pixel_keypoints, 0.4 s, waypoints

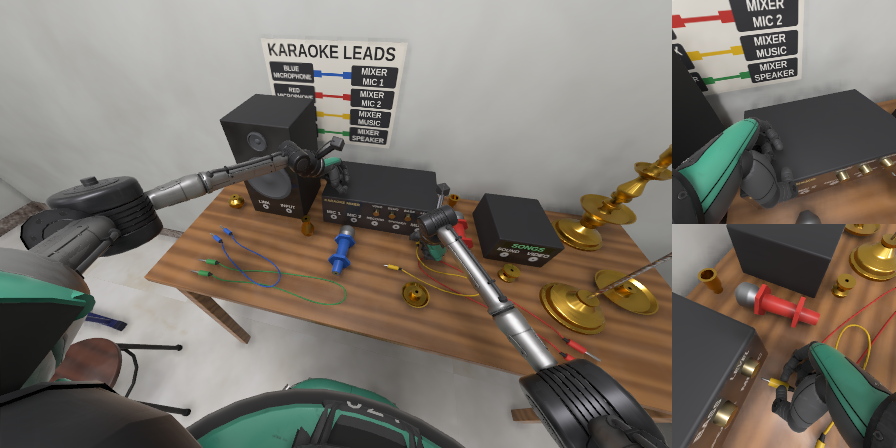R 253 58 697, -33 19 93, 89 40 23, 2, tips 19 33 107, 20 55 109, 6 45 62, -10 43 56, -22 42 51. L 36 -114 690, 53 62 58, -16 74 -65, 14, tips 17 -26 106, 18 -68 108, 6 -43 74, -10 -40 66, -22 -39 59. Base. Head 14 45. Camera 592, -1 -67 -74

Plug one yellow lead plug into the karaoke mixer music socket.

R610516505579523505582526502t500512493i501489493r499500501l501499500 L489397500510447504511439496t500500500i500500500m500500501r500500501l500500500 B500500500
